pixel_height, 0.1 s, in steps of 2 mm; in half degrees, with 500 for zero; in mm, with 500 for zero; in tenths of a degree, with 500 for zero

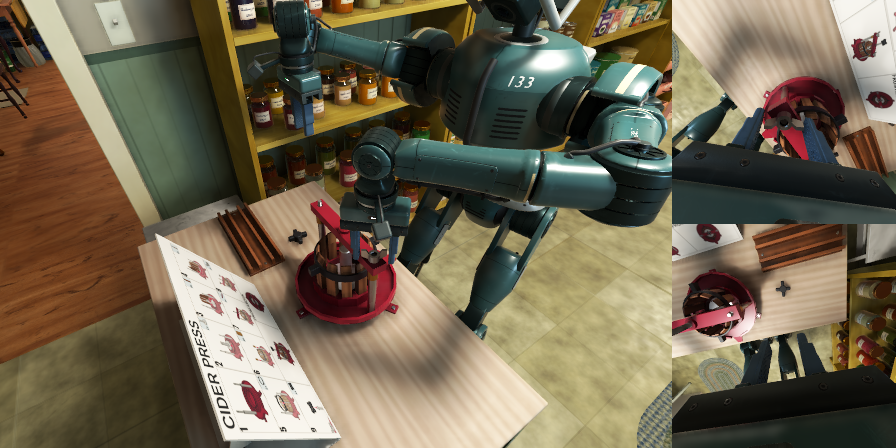R -84 345 727, 1 100 1, -53 0 85, 37. L 53 463 441, 2 100 0, -98 2 22, 54. Base. Camera 1438, -2 66 75, 100 4 0

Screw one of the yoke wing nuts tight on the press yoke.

R303125547 L373253487499440500500 B500500500
